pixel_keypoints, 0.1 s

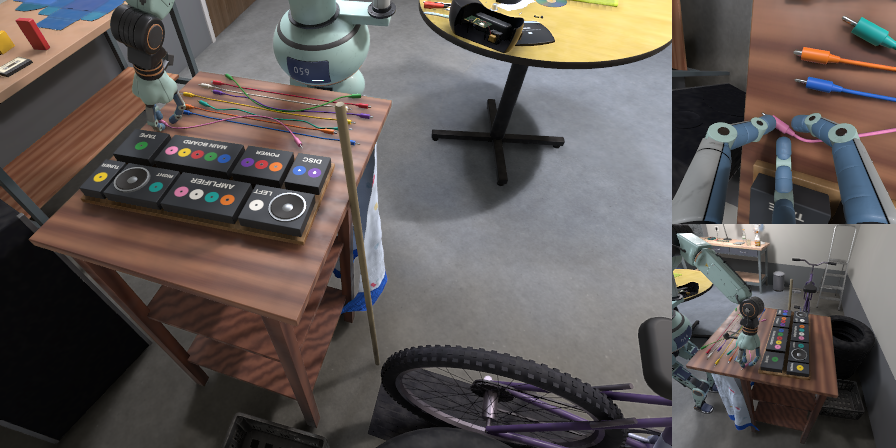R -433 -263 1001, -17 48 86, 76 62 -19, 21, tips 0 -19 147, 16 9 147, -16 9 147. Base. Camera 1478, -5 -63 -77

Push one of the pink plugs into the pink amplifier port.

R318287500324338500333349501i500500500m500500500 B500500500
